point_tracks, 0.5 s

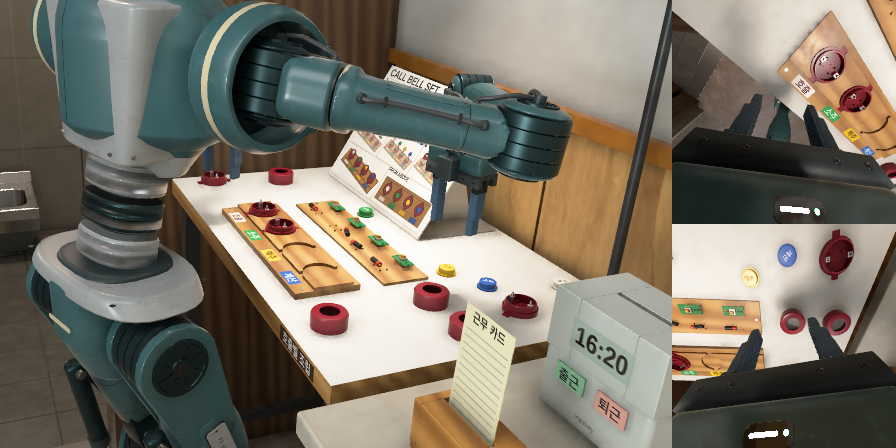R 193 -6 1234, -8 93 37, 65 33 -69, 64. L -226 -109 1491, -7 92 37, 82 26 -51, 59. Base. Camera 575, 7 -93 -37
0: (463.1, 148.8, 1.190)
1: (433.9, 211.3, 1.263)
2: (472.9, 228.0, 1.205)
10: (221.1, 108.0, 1.446)
11: (235.6, 172.2, 1.471)
12: (205.9, 163.2, 1.511)
base: (0.000, 0.000, 0.000)

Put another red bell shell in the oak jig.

0: (521.4, 197.4, 1.184)
1: (489.5, 257.4, 1.258)
2: (530.6, 276.5, 1.199)
10: (221.2, 108.0, 1.446)
11: (235.6, 172.3, 1.471)
12: (205.9, 163.2, 1.511)
